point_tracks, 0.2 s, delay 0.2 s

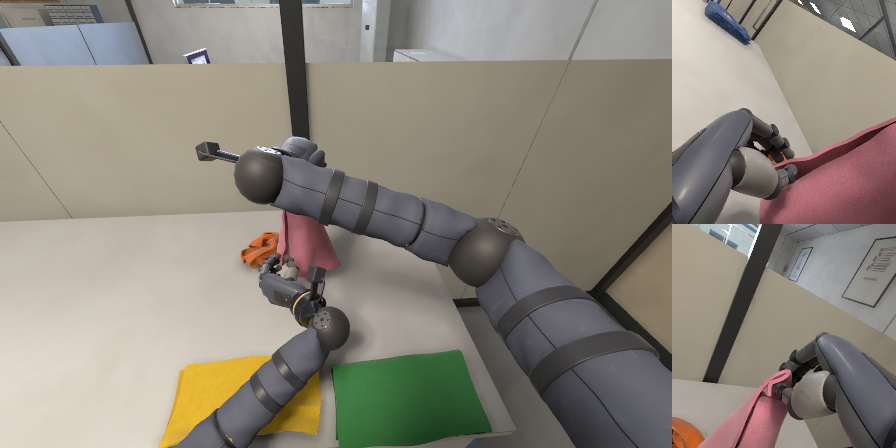R -83 -104 572, -4 30 95, 33 -90 29, 0, tips 15 45 121, 20 60 126, 3 57 125, -13 51 122, -28 53 109. L -126 83 639, -5 -47 88, 100 -4 4, 7, tips 16 -38 123, 21 -58 124, 4 -62 125, -12 -58 122, -28 -61 110. Base. Head 0 38. Camera 1437, 0 -79 -62
0: (288.7, 140.4, 0.457)
1: (293.8, 177.8, 0.569)
2: (297.3, 169.8, 0.575)
3: (0.015, 0.045, 0.121)
4: (0.020, 0.060, 0.126)
5: (0.003, 0.057, 0.125)
6: (-0.013, 0.051, 0.122)
7: (-0.028, 0.053, 0.109)
10: (273.9, 293.7, 0.533)
11: (287.2, 257.9, 0.640)
12: (275.6, 258.4, 0.639)
13: (0.016, -0.038, 0.123)
14: (0.021, -0.058, 0.124)
15: (0.004, -0.062, 0.125)
16: (-0.012, -0.058, 0.122)
17: (-0.028, -0.061, 0.110)
base: (0.000, 0.000, 0.000)
head: (0.001, 0.662)

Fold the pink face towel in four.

0: (288.6, 140.3, 0.457)
1: (293.8, 177.8, 0.569)
2: (297.3, 169.8, 0.574)
3: (0.019, 0.067, 0.110)
4: (0.020, 0.039, 0.118)
5: (0.005, 0.048, 0.121)
10: (273.8, 293.7, 0.533)
11: (286.5, 258.0, 0.640)
12: (276.3, 258.4, 0.639)
13: (0.016, -0.042, 0.122)
14: (0.021, -0.056, 0.124)
15: (0.004, -0.060, 0.124)
16: (-0.012, -0.056, 0.122)
17: (-0.028, -0.057, 0.109)
head: (0.001, 0.665)
